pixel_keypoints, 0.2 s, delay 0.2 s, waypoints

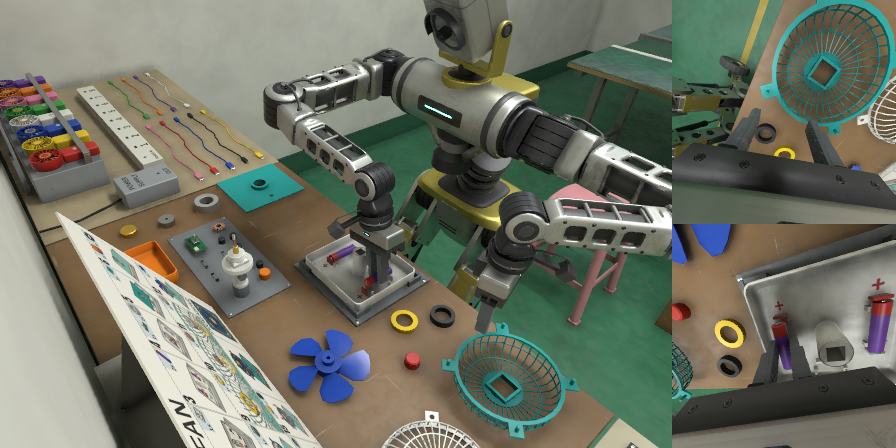R 86 102 962, 8 86 50, -61 -35 71, 17. L 269 154 817, -2 79 62, -60 49 -64, 64. Base. Camera 718, 2 -79 -62

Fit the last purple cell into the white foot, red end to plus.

R537503506544581512537574499 L669555500643653500661609500 B500500500
